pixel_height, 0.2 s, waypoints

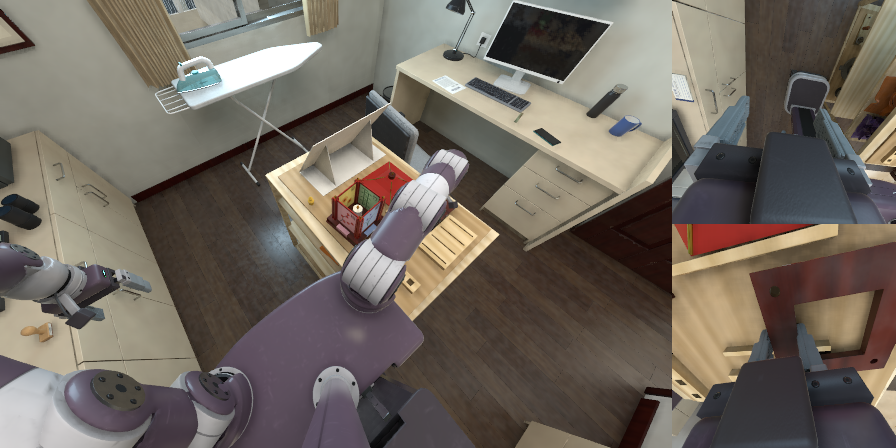R 375 811 536, -10 99 -9, 76 13 64, 36. L -507 549 109, 0 100 0, 79 0 61, 94. Base. Head -38 60. Camera 851, 0 87 50, 100 0 0

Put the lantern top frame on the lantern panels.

R427198118501526498490 L121299302500500500500 B500500501 E501500
